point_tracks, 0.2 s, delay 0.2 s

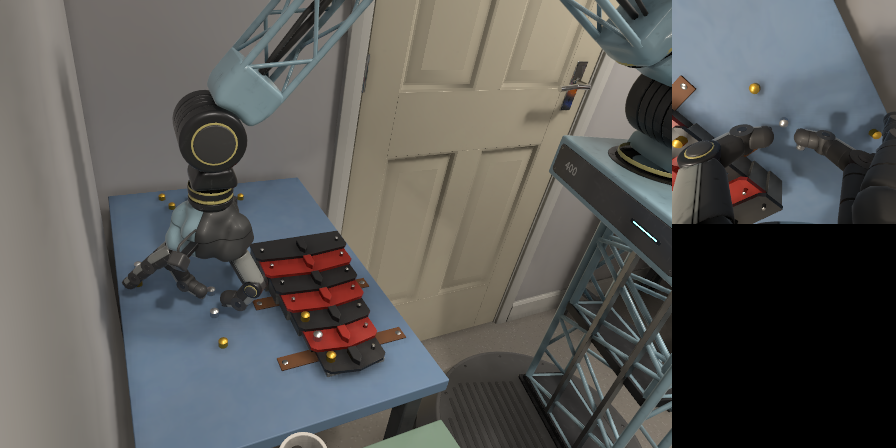R -190 115 745, -12 83 54, -95 -25 19, 24, tips 0 -25 158, 30 125 157, 0 23 160, -30 124 157. Camera 555, 11 -83 -54
0: (211.1, 233.8, 0.680)
1: (225.8, 301.3, 0.741)
2: (200.3, 293.3, 0.749)
3: (0.000, -0.025, 0.158)
4: (0.030, 0.125, 0.157)
5: (0.000, 0.023, 0.160)
6: (-0.030, 0.124, 0.157)

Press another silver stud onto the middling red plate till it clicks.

0: (211.3, 245.1, 0.693)
1: (223.4, 310.3, 0.753)
2: (201.3, 303.1, 0.761)
3: (0.000, -0.023, 0.158)
5: (0.000, 0.021, 0.160)
